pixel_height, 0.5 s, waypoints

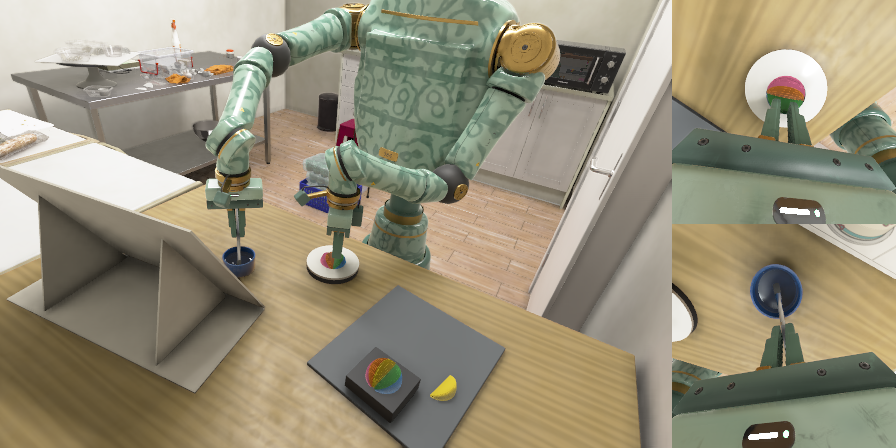R -182 480 697, -1 100 5, -98 0 -20, 6. L 40 504 680, -1 100 -1, 10 1 99, 12. Base. Camera 554, 4 54 84, 100 -7 0

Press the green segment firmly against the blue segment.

R237230074500500500494 L338243066500500499500 B500500500
